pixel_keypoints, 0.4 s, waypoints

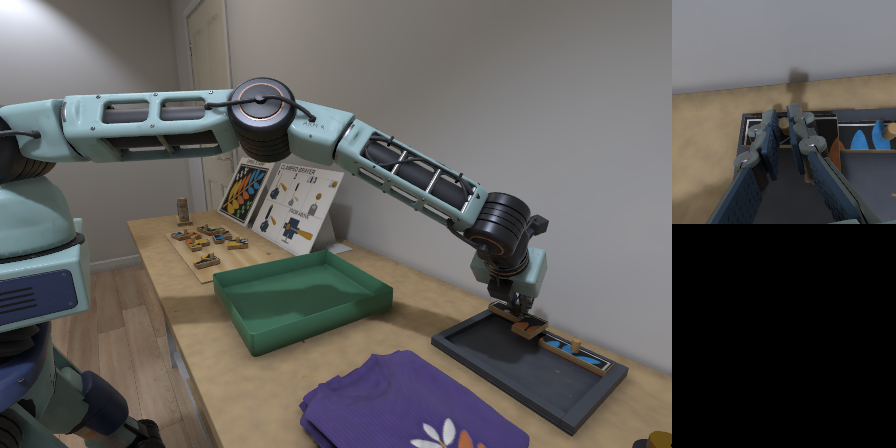R 353 149 633, 49 53 69, 73 18 -66, 11. Base. Camera 385, 0 -96 -27

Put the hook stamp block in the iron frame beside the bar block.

R672577500674613494686618505 B500500500
